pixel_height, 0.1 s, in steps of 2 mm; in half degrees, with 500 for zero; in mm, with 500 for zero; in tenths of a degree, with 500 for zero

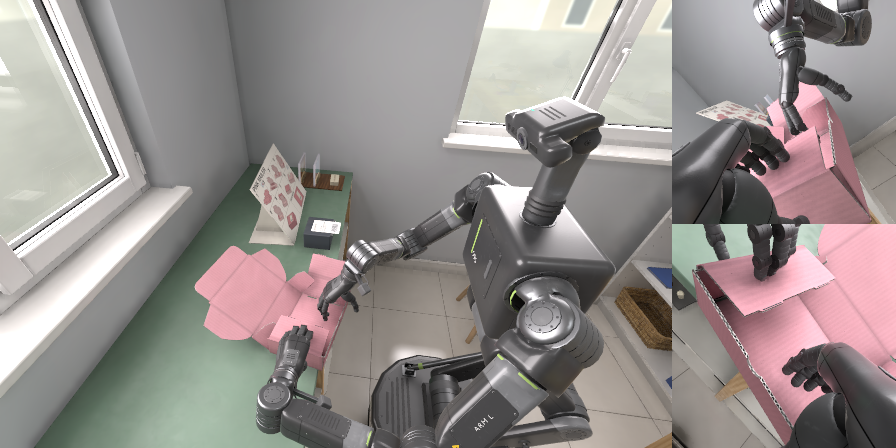R 42 818 607, 24 97 -4, -96 23 -12, 81, tips 15 -1 124, 21 99 125, 4 92 126, -13 95 122, -28 96 107. L -58 796 466, 10 83 54, -14 55 -82, 57, tips 15 -11 124, 21 -83 125, 4 -83 125, -13 -83 121, -27 -85 109. Base. Camera 1611, 2 61 79, 100 -3 0

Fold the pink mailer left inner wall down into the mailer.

R340311397500500500505t500497500i500499500m500504500r500503500l500501499 L305350406499500500497t500500500i500500500m500506499r501500500 B500500500
